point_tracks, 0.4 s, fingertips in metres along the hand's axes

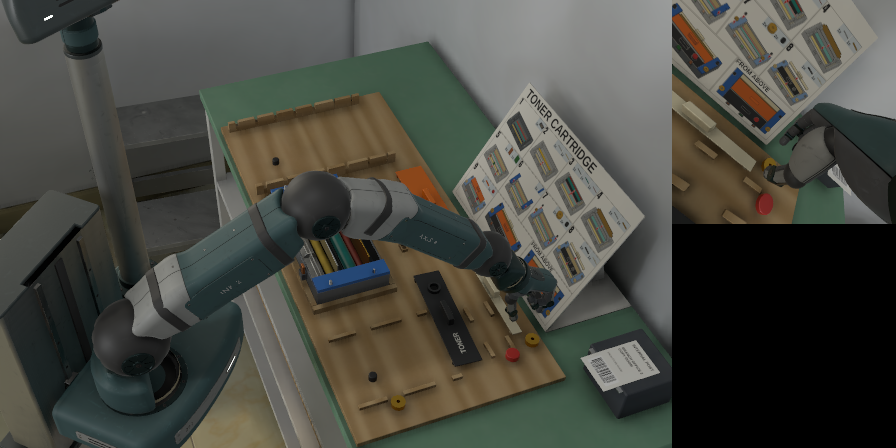R 354 161 1675, 0 72 70, 94 -24 24, 24, tips 15 20 124, 15 73 125, 6 44 74. Base. Camera 1386, 0 -71 -71
0: (536.4, 265.5, 1.592)
1: (516.0, 313.3, 1.670)
2: (537.1, 307.0, 1.680)
3 thumb: (0.015, 0.020, 0.124)
4 index: (0.015, 0.073, 0.125)
5 middle: (0.006, 0.044, 0.074)
base: (0.000, 0.000, 0.000)

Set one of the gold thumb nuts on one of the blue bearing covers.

0: (545.1, 277.5, 1.589)
1: (523.8, 323.5, 1.670)
2: (545.6, 318.0, 1.679)
3 thumb: (0.015, 0.019, 0.125)
4 index: (0.015, 0.074, 0.125)
5 middle: (0.006, 0.043, 0.074)
